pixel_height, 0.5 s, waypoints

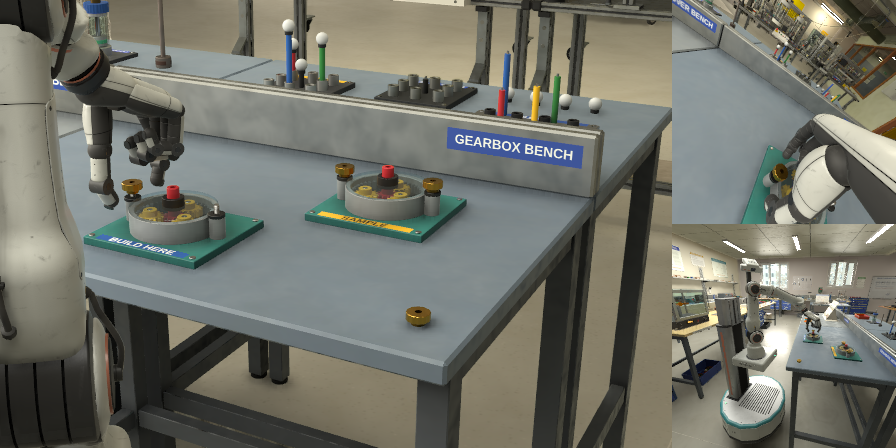R -280 472 1357, 3 100 5, 56 -6 83, 44, tips 21 21 175, 21 112 176, 9 61 104, -14 58 91, -31 56 82. Base. Camera 536, 0 36 93, 100 0 0

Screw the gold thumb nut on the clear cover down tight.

R132176075500500499504t500498501i500502502m499501502r500500503l501500503 B500500500
